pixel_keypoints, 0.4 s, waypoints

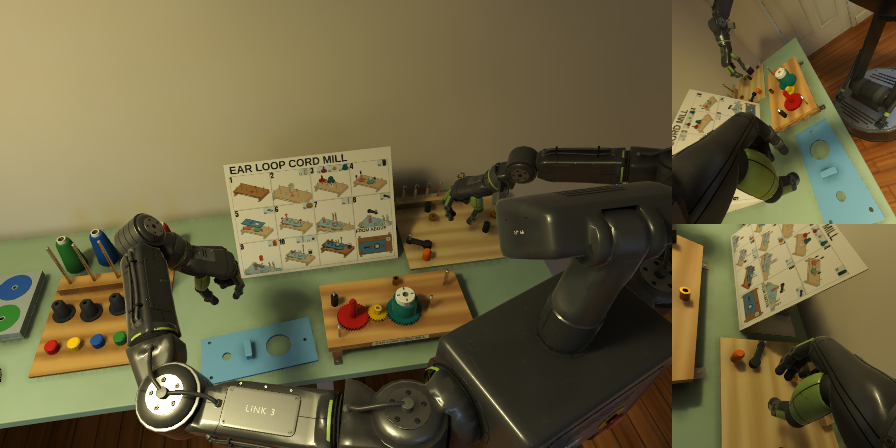R 319 -18 1248, 3 70 71, -88 -32 35, 30, tips 15 24 124, 24 69 125, 6 69 125, -10 40 66, -21 39 59. L -222 146 981, 4 71 70, -95 24 -19, 15, tips 15 -26 124, 15 -68 126, 6 -44 74, -10 -40 66, -21 -39 59. Base. Camera 1770, -3 -70 -71

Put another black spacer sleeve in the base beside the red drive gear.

R659419536658478531641466535t500500500i500500500m500500500r500500500l499500500 L376548500382609501397603499t500500500i500500500m500500499r500500500l500500500 B500500500
